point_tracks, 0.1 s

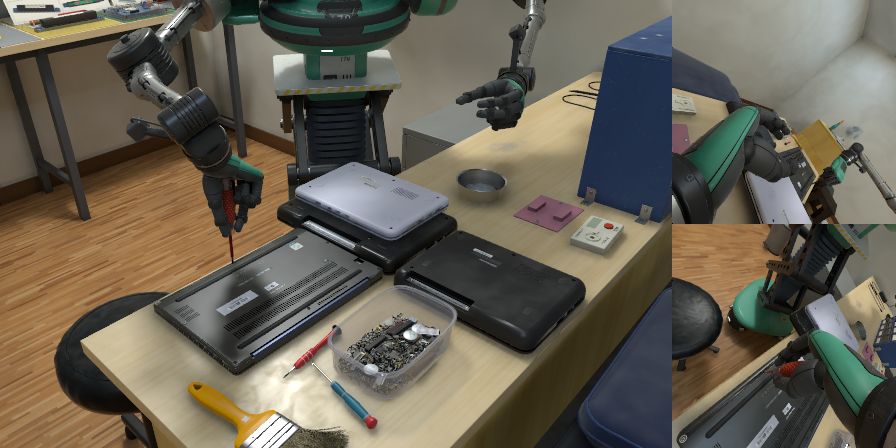R -170 2 970, 2 94 35, 35 -34 88, 10, tips 15 33 124, 23 59 126, 6 56 125, -10 43 56, -22 42 51. L 247 -215 1085, -89 27 -38, -46 -42 78, 42, tips 15 -18 124, 23 -75 126, 6 -75 125, -10 -40 66, -21 -39 60. Base. Camera 584, -2 -86 -51
0: (222.4, 150.9, 0.928)
1: (224.3, 227.2, 0.957)
2: (233.6, 220.9, 0.983)
3: (0.015, 0.033, 0.124)
4: (0.023, 0.059, 0.126)
5: (0.006, 0.056, 0.125)
6: (-0.010, 0.043, 0.056)
7: (-0.022, 0.042, 0.051)
10: (524.1, 90.5, 1.130)
11: (462.0, 98.8, 1.109)
12: (484.0, 107.8, 1.060)
13: (0.015, -0.018, 0.124)
14: (0.023, -0.075, 0.126)
15: (0.006, -0.075, 0.125)
16: (-0.010, -0.040, 0.066)
17: (-0.021, -0.039, 0.060)
base: (0.000, 0.000, 0.000)

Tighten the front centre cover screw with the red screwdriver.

0: (223.4, 151.8, 0.928)
1: (225.6, 227.0, 0.961)
2: (232.7, 222.8, 0.979)
3: (0.018, 0.049, 0.119)
4: (0.022, 0.049, 0.122)
5: (0.006, 0.052, 0.123)
6: (-0.010, 0.044, 0.056)
7: (-0.021, 0.042, 0.050)
10: (524.1, 90.6, 1.130)
11: (462.0, 98.8, 1.109)
12: (484.1, 107.9, 1.060)
13: (0.015, -0.018, 0.125)
16: (-0.010, -0.041, 0.066)
